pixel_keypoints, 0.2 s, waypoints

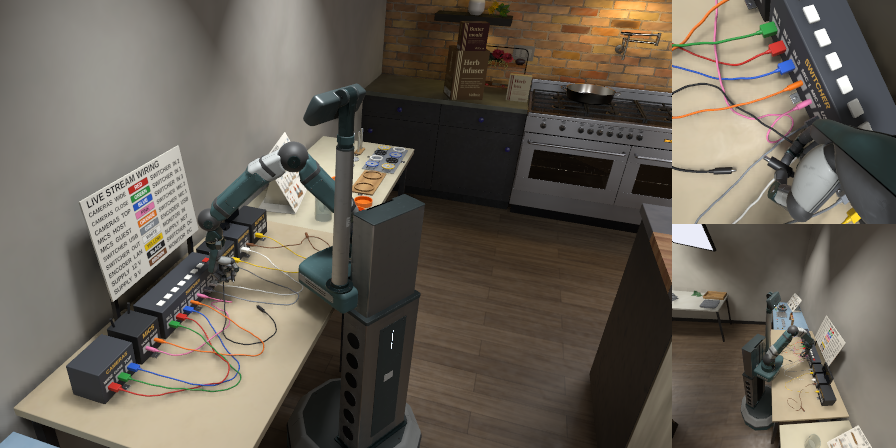R -356 189 1916, 71 60 37, -71 63 32, 1, tips 19 35 106, 19 56 107, 6 45 62. Base. Camera 2043, 3 -88 -48

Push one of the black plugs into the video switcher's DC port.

R375537519398574506397576505t502513493i503488493m500500501 B500500500
